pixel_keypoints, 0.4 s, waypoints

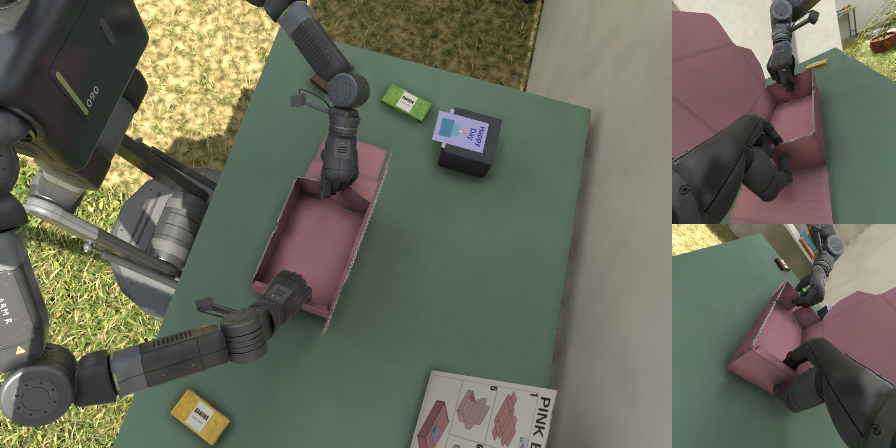R -92 149 1115, 15 32 94, 42 -88 23, 3, tips 16 35 123, 23 53 124, 9 54 122, -11 43 56, -22 41 51. L -28 -75 1202, -24 56 79, -7 -82 57, 0, tips 16 -36 106, 18 -56 109, 6 -46 62, -10 -43 57, -22 -41 51. Base. Camera 1153, 3 -33 -94

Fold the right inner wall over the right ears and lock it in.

R439590503453614504455602502t503529487i498490496m496487492r500500500l500500500 L496399514481444513481456513t500500500i500500500m500501502r500500499l500499501 B500500500
